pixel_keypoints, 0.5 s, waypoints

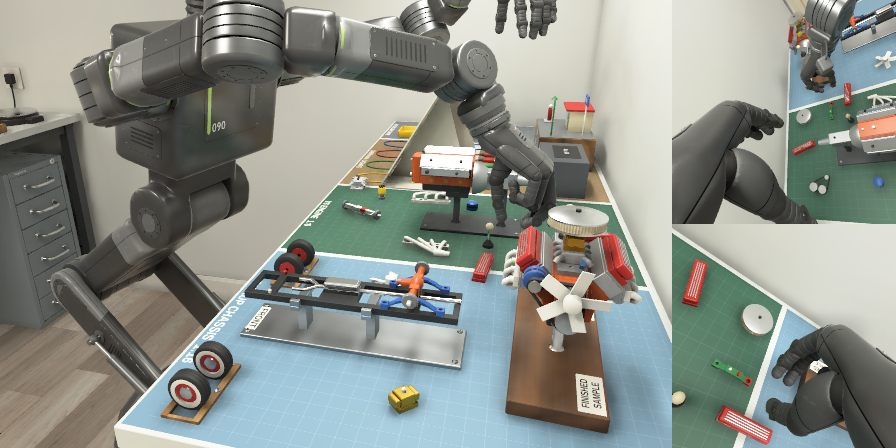R 263 -12 835, -6 91 41, 91 22 -35, 20, tips 15 29 124, 24 65 125, 6 65 125, -10 40 66, -22 39 60. L 310 -343 999, 2 93 37, -12 -37 92, 96, tips 15 12 123, 21 -106 124, 4 -106 125, -13 -107 122, -28 -104 102. Base. Camera 1181, -2 -93 -38

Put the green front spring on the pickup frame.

R704404549675511545698519548t500500500i500500500m500500500r500500500l500500500 L681117500 B500500500
